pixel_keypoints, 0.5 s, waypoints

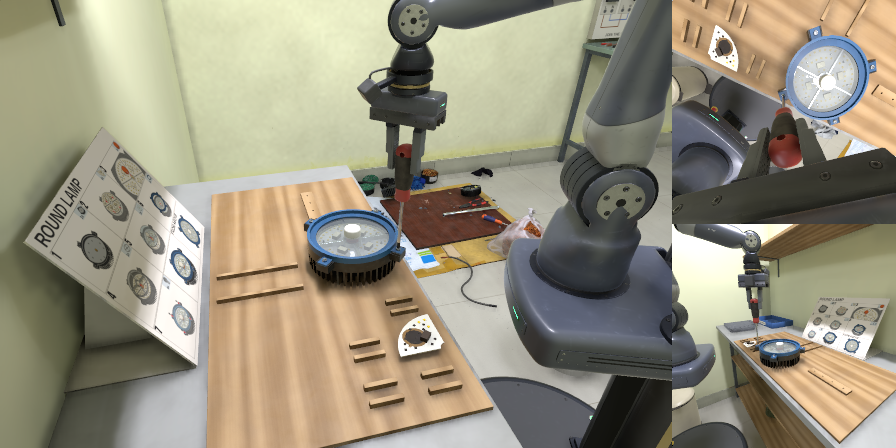R 114 -102 735, 2 85 52, -83 -27 48, 31. Camera 545, -2 -85 -52

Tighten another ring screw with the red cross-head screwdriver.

R572299496571415489565400503
